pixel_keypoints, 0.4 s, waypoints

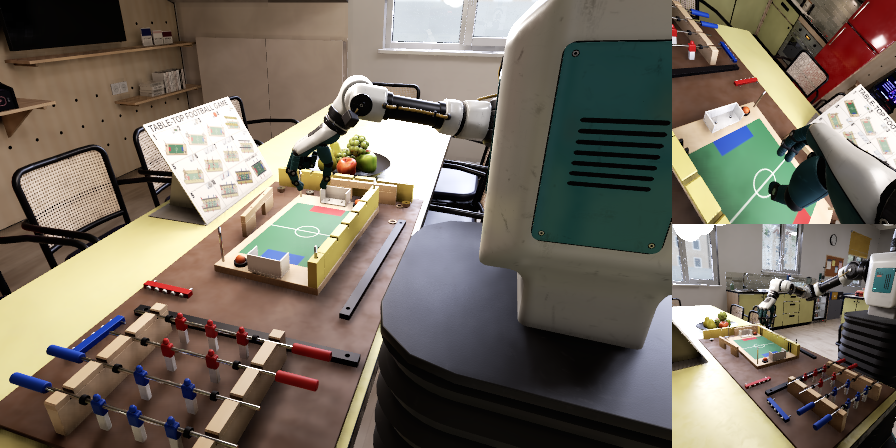R -56 -93 999, 1 89 46, -100 1 0, 37, tips 15 21 124, 24 73 125, 6 73 126, -10 41 66, -21 39 60. Base. Camera 1286, 0 -90 -45

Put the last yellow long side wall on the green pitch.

R469364502482440502460441502t500500500m500501500r500500500l500500500 B513486527
